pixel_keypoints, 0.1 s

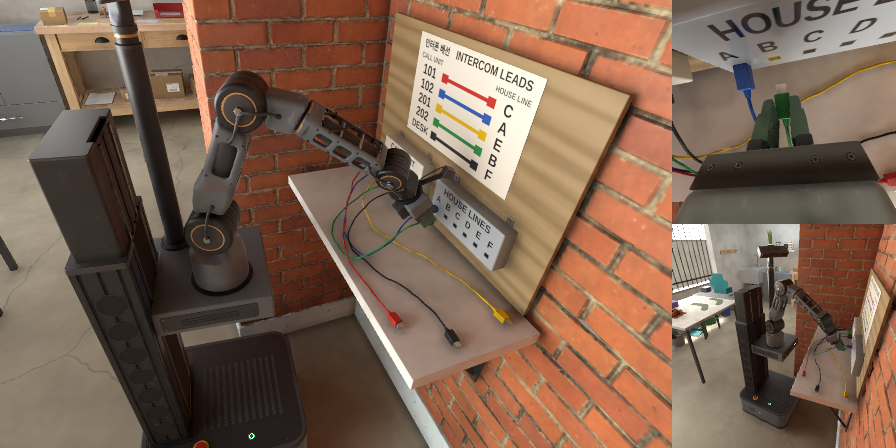R 220 -16 990, 51 54 67, 37 57 -74, 17. Base. Camera 679, 5 -80 -59

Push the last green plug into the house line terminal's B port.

R572445508588485501592491514 B500500500
